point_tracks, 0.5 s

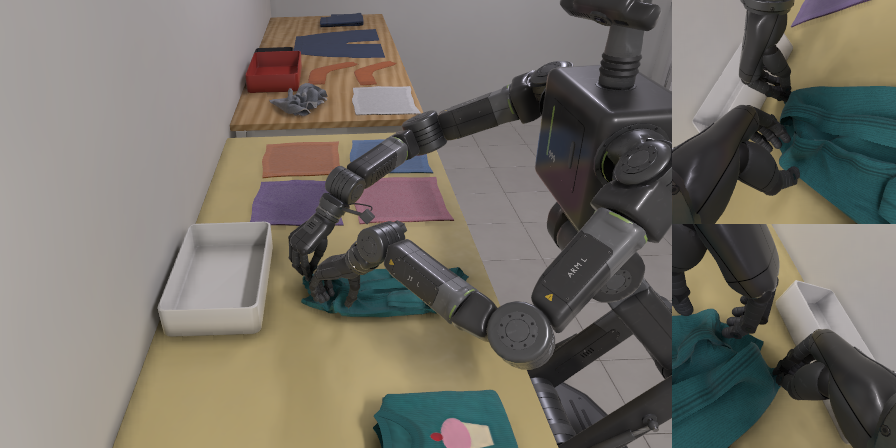R -62 114 1301, -6 85 53, -77 30 -56, 0, tips 14 48 123, 22 54 127, 5 47 124, -13 47 122, -27 49 109. L 6 160 1212, -2 85 53, 81 32 -49, 35, tips 15 -22 124, 21 -72 125, 4 -72 125, -12 -72 121, -28 -74 109. Base. Camera 823, -3 -85 -53
0: (310.5, 228.5, 1.237)
1: (311.9, 270.1, 1.306)
2: (305.1, 273.1, 1.295)
3: (0.014, 0.048, 0.123)
4: (0.022, 0.054, 0.127)
5: (0.005, 0.047, 0.124)
6: (-0.013, 0.047, 0.122)
7: (-0.027, 0.049, 0.109)
10: (339.0, 250.9, 1.149)
11: (348.1, 301.1, 1.199)
12: (327.7, 291.3, 1.226)
13: (0.015, -0.022, 0.124)
14: (0.021, -0.072, 0.125)
15: (0.004, -0.072, 0.125)
16: (-0.012, -0.072, 0.121)
17: (-0.028, -0.074, 0.109)
base: (0.000, 0.000, 0.000)

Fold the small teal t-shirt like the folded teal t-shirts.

0: (310.5, 228.5, 1.237)
1: (312.0, 270.1, 1.306)
2: (305.1, 273.1, 1.295)
3: (0.020, 0.079, 0.104)
4: (0.019, 0.029, 0.115)
5: (0.005, 0.040, 0.119)
10: (347.1, 246.2, 1.131)
11: (359.0, 296.1, 1.183)
12: (337.0, 288.2, 1.207)
15: (0.003, -0.071, 0.125)
16: (-0.012, -0.072, 0.122)
17: (-0.027, -0.073, 0.109)
